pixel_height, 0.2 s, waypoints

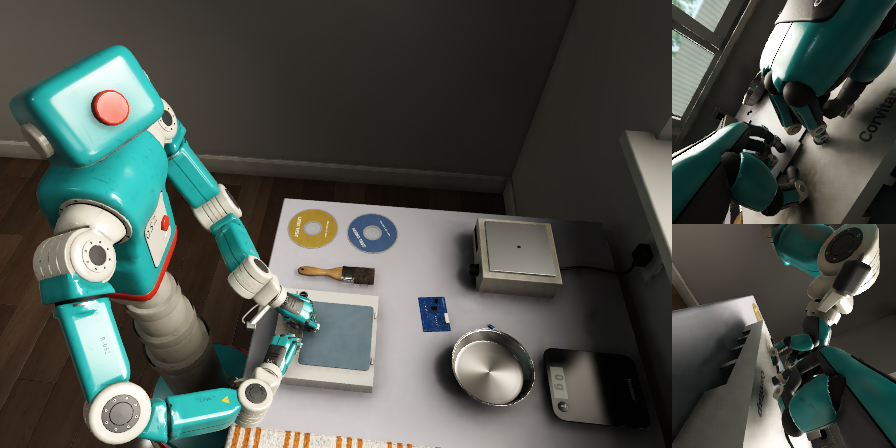R -91 902 435, 36 81 46, 11 -53 84, 0, tips 14 30 53, 10 37 84, 4 29 49, -7 26 44, -15 25 39. L -69 906 474, 12 99 -3, -95 13 28, 9, tips 11 -18 71, 12 -44 71, 4 -29 49, -6 -26 44, -14 -26 39. Camera 940, 0 77 63, 100 1 0

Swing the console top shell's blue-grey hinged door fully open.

R290347032499500501500i501493498m500499500r500500500l501500500 L304330031500500500508t500505502i498494504m500500500r500500500l500501499
